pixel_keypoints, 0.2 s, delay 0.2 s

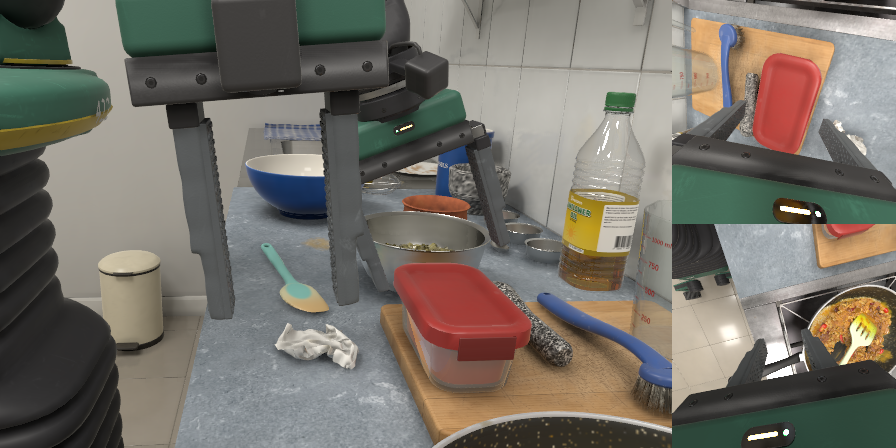R -27 30 294, 7 95 29, 99 -10 10, 53. L 97 28 538, 33 89 31, -93 36 -2, 110. Base. Camera 1213, 4 -96 -28

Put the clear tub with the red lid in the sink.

R423226500378598500516575500 L582448531556649529678578528 B500500500
